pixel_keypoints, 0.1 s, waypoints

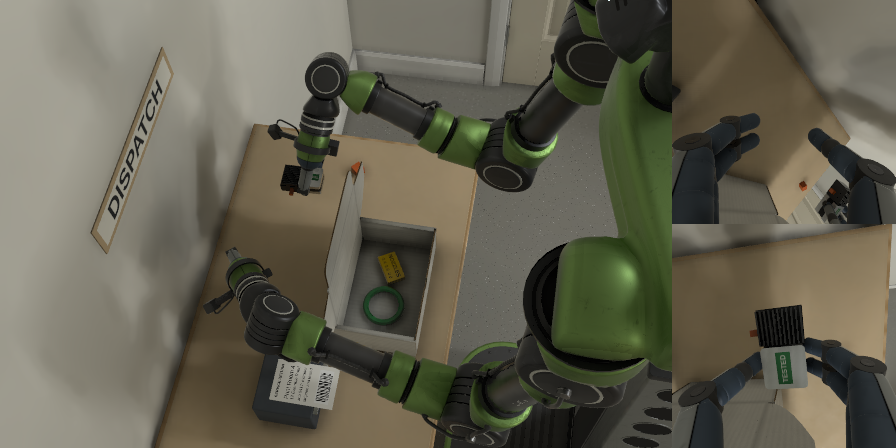R -52 -88 1674, -10 49 87, 22 -84 50, 37, tips 0 -27 144, 12 27 147, -12 28 146. L -163 105 1591, -13 6 99, -46 -89 -1, 50, tips 0 34 145, 12 -33 146, -12 -33 146. Base. Camera 2437, -9 -47 -88

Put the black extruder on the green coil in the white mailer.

R529329460516373477529346465t500518494i500485496m500485496 L412586499402561500418608499t500500501i500499500m500499500 B500500500
